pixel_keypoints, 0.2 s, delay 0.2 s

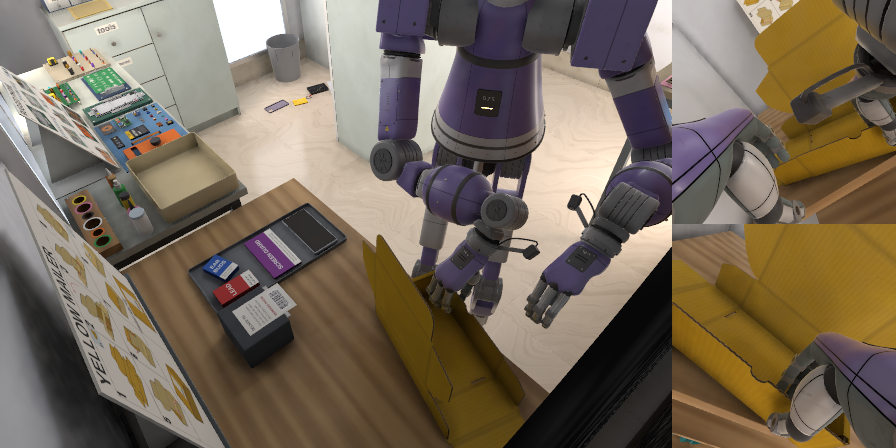R 249 164 977, 7 70 71, -87 38 -30, 24, tips 15 27 124, 21 66 125, 4 67 125, -12 67 122. L 381 151 854, -12 79 60, 78 -30 55, 48, tips 15 -15 124, 21 -78 125, 4 -78 125, -12 -79 122. Base. Camera 883, -8 -70 -71

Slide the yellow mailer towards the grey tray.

R623560500623608499609620501t500503500i500497500m500497500r500496500 L731548501t500500500i500501500m500500500r500500500
